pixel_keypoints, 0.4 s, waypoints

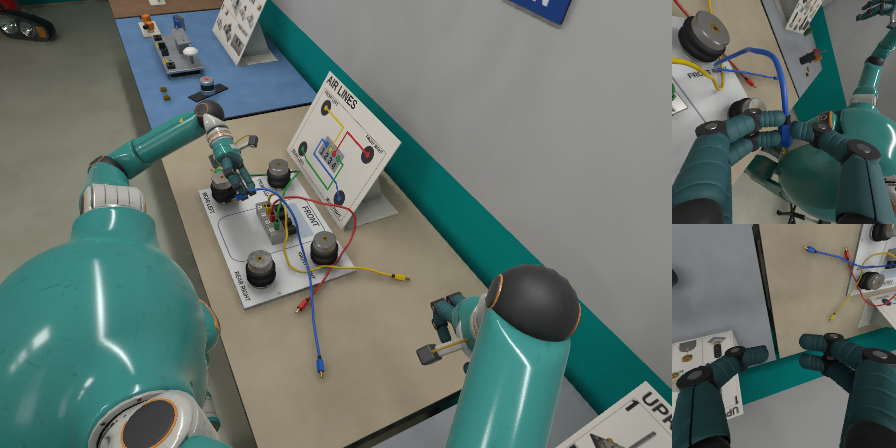R 166 173 592, -2 44 90, -36 -84 40, 30, tips 0 -24 130, 12 23 131, -12 23 131. L -210 -65 1019, 43 86 -26, -18 -20 -96, 5, tips 0 14 130, 12 -7 131, -12 -10 131. Base. Camera 1668, 6 -71 -70

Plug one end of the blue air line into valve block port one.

R650661500629713501614666498t500500500i500500500m500500500 L379393524412444548414444541t500486491i500511493m500512494
